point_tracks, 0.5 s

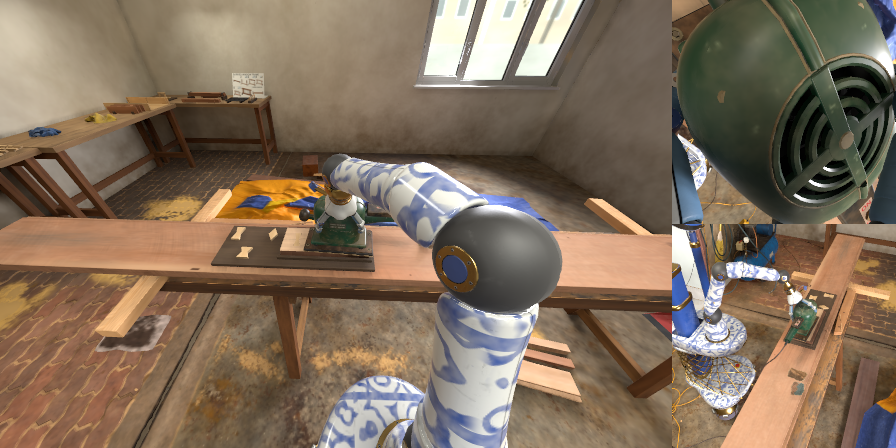R 17 -18 704, 3 36 93, 89 -44 14, 139, tips 0 -79 146, 73 43 143, -61 34 148. Base. Head 1 39. Camera 660, 0 -77 -63
0: (339.7, 199.9, 0.592)
1: (317.6, 228.7, 0.693)
2: (362.3, 206.4, 0.715)
3: (0.000, -0.079, 0.146)
4: (0.073, 0.043, 0.143)
5: (-0.061, 0.034, 0.148)
base: (0.000, 0.000, 0.000)
head: (0.025, 0.685)

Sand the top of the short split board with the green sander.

0: (352.0, 201.0, 0.590)
1: (330.1, 228.0, 0.693)
2: (370.4, 207.7, 0.712)
3: (-0.004, -0.047, 0.151)
4: (0.016, 0.005, 0.146)
5: (-0.008, 0.021, 0.143)
base: (0.000, 0.001, 0.003)
head: (0.022, 0.683)
